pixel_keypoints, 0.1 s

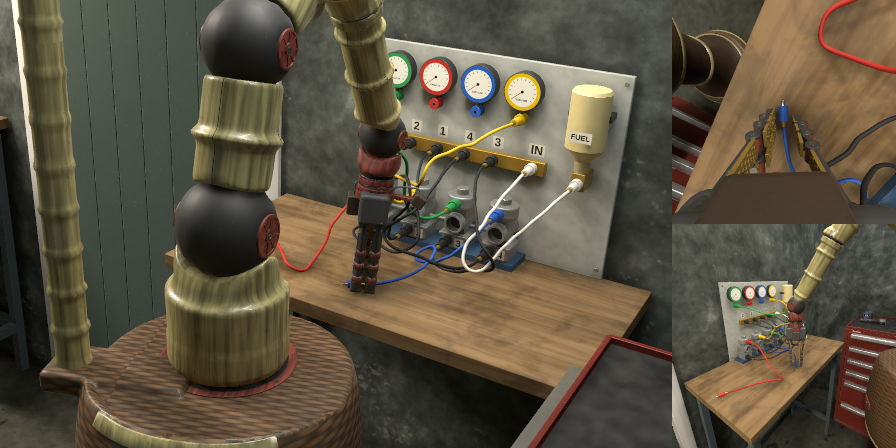R 50 100 1610, -11 92 38, 2 -38 93, 25. Base. Camera 746, 3 -92 -39

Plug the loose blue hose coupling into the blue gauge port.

R534490500526583507526575493 B500500500
